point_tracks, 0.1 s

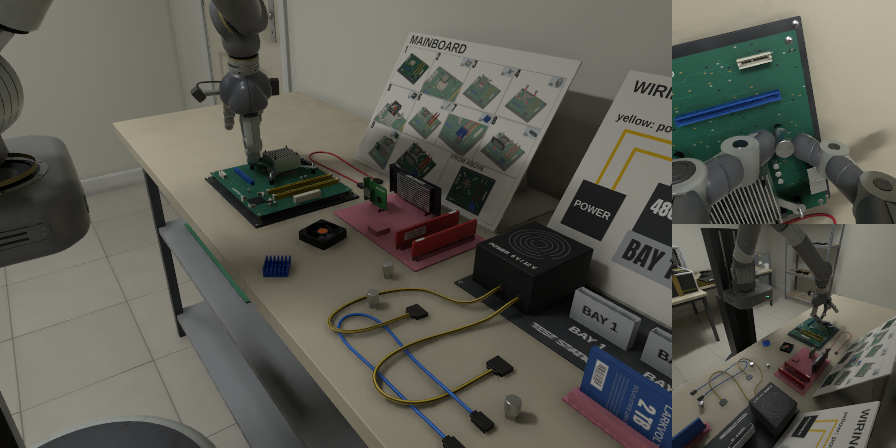R -179 -153 1086, -3 79 61, -28 -59 76, 11, tips 0 -19 175, 30 118 163, 0 16 177, -30 117 163. Camera 434, -2 -88 -47
0: (245.3, 96.0, 1.013)
1: (251.0, 153.6, 1.074)
2: (248.6, 146.4, 1.098)
3: (0.000, -0.019, 0.175)
4: (0.030, 0.118, 0.163)
5: (0.000, 0.016, 0.177)
6: (-0.030, 0.117, 0.163)

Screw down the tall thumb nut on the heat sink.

0: (240.5, 95.8, 1.012)
1: (247.9, 152.0, 1.077)
2: (250.1, 147.2, 1.093)
3: (0.000, -0.013, 0.173)
4: (0.030, 0.110, 0.169)
5: (0.000, 0.007, 0.174)
6: (-0.030, 0.109, 0.169)
